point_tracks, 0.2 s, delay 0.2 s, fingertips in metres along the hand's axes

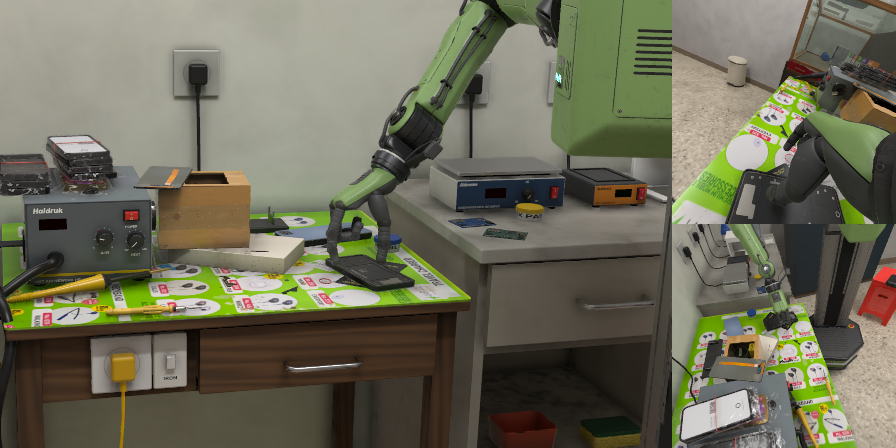R 34 48 1732, 2 100 1, -96 2 -29, 38, tips 15 10 125, 15 84 125, 6 43 73, -10 40 65. Camera 527, 3 -97 -25
0: (355.7, 176.7, 1.731)
1: (375.0, 253.8, 1.740)
2: (339.2, 254.9, 1.723)
3 thumb: (0.015, 0.010, 0.125)
4 index: (0.015, 0.084, 0.125)
5 middle: (0.006, 0.043, 0.073)
6 ring: (-0.010, 0.040, 0.065)

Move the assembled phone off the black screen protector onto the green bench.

0: (348.7, 177.3, 1.739)
1: (381.0, 251.2, 1.750)
2: (335.1, 257.0, 1.723)
3 thumb: (0.015, -0.003, 0.125)
4 index: (0.015, 0.096, 0.125)
5 middle: (0.006, 0.043, 0.074)
6 ring: (-0.010, 0.040, 0.066)
